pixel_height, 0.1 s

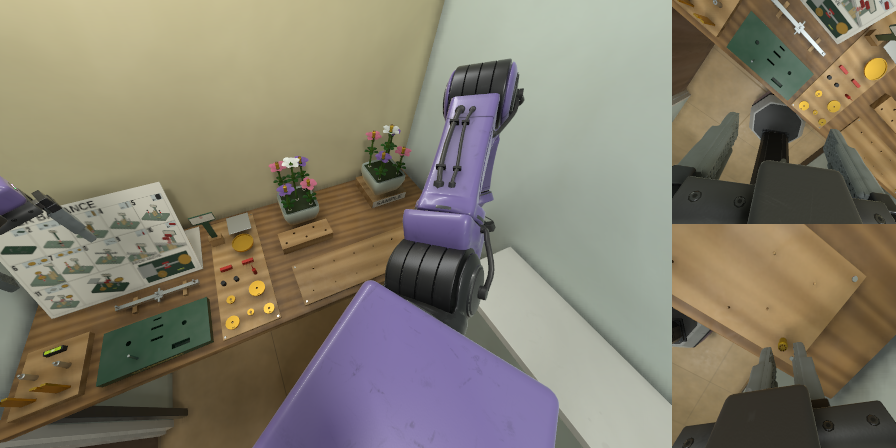R 355 676 471, -8 100 3, 38 0 92, 22. L -443 325 190, 0 100 0, 57 0 82, 94. Base. Head -55 52. Camera 729, 0 79 61, 100 0 0

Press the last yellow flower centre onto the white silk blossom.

R438239033 L046255405 B500500500 E501500
